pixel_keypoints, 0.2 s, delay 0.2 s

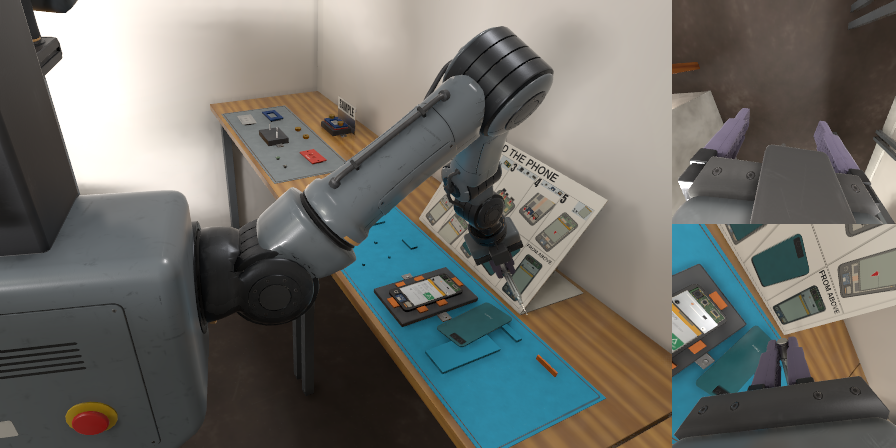R 349 91 1016, 44 60 67, 89 -41 -22, 15. L -389 200 1134, -3 84 55, 98 -8 17, 94. Base. Camera 1572, 3 -84 -55

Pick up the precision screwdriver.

R633492568649528567661529556 L324566500 B500500500
